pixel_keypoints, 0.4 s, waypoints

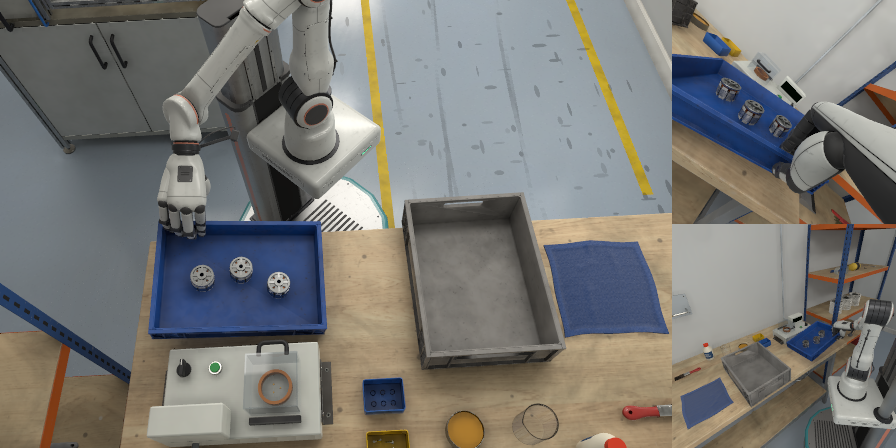R -340 15 1316, -8 73 68, 8 69 -72, 1, tips 20 46 176, 26 68 177, 6 70 175, -18 70 173, -39 79 155. Camera 1246, -3 -49 -87

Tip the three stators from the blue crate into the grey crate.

R356432443356484448356490453t506537486i501480491m500497499r501496498l501499500
